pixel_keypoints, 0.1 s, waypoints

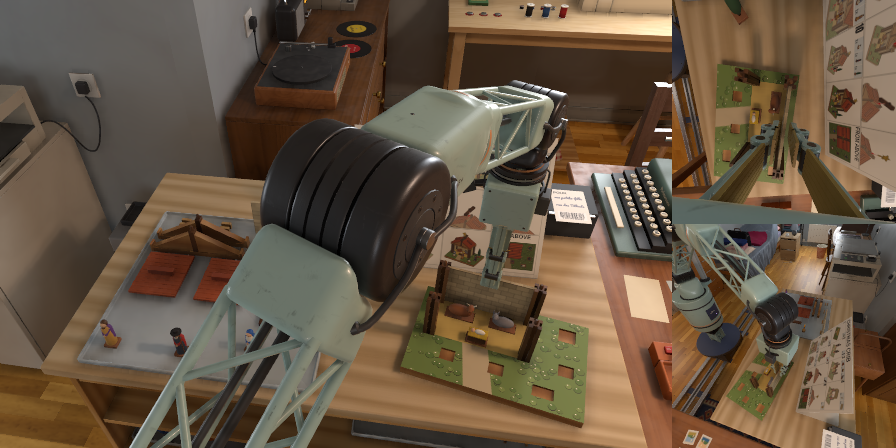R 295 91 1024, 3 74 67, 36 -63 69, 18. Base. Camera 888, -2 -74 -67

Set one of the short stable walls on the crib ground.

R662483481650568480653544485 B500500500
